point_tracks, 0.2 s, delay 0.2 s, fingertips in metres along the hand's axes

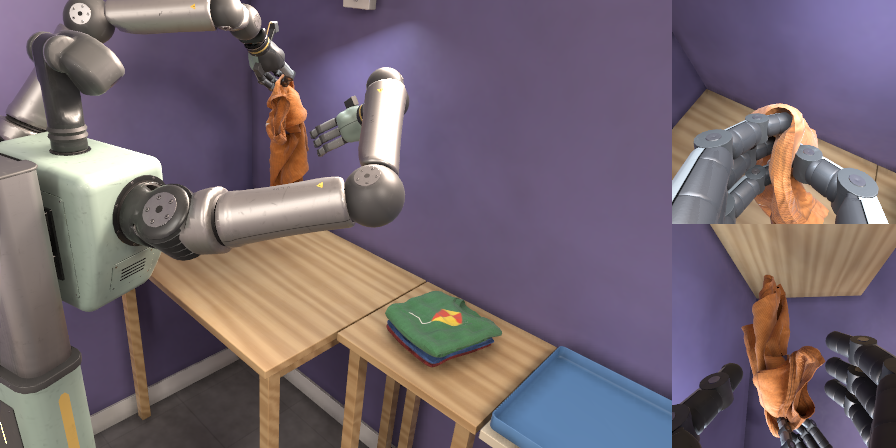R -8 -207 1257, -52 20 83, -77 32 -56, 69, tips 0 -44 145, 23 43 147, 0 43 147, -23 42 147. L -142 -378 1369, 28 33 90, 91 20 -36, 0, tips 0 5 143, 23 -2 144, 0 -13 147, -23 -3 144. Base. Camera 788, 6 -90 -43
0: (359.2, 120.7, 1.158)
1: (345.4, 134.3, 1.282)
2: (317.4, 142.7, 1.233)
3 thumb: (0.000, -0.044, 0.145)
4 index: (0.023, 0.043, 0.147)
5 middle: (0.000, 0.043, 0.147)
6 ring: (-0.023, 0.042, 0.147)
10: (263.3, 52.8, 1.261)
11: (285.0, 81.6, 1.365)
12: (278.4, 80.8, 1.372)
13 thumb: (0.000, 0.005, 0.143)
14 index: (0.023, -0.002, 0.144)
15 middle: (0.000, -0.013, 0.147)
16 ring: (-0.023, -0.003, 0.144)
base: (0.000, 0.000, 0.000)

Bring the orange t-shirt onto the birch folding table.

0: (357.9, 120.7, 1.162)
1: (344.3, 132.2, 1.287)
2: (316.6, 142.7, 1.238)
3 thumb: (0.000, -0.045, 0.145)
4 index: (0.023, 0.042, 0.147)
5 middle: (0.000, 0.042, 0.147)
6 ring: (-0.023, 0.043, 0.147)
10: (263.3, 52.8, 1.260)
11: (285.0, 81.5, 1.365)
12: (278.4, 80.8, 1.372)
13 thumb: (0.000, -0.002, 0.138)
14 index: (0.023, -0.003, 0.144)
15 middle: (0.000, -0.001, 0.143)
16 ring: (-0.023, -0.003, 0.143)
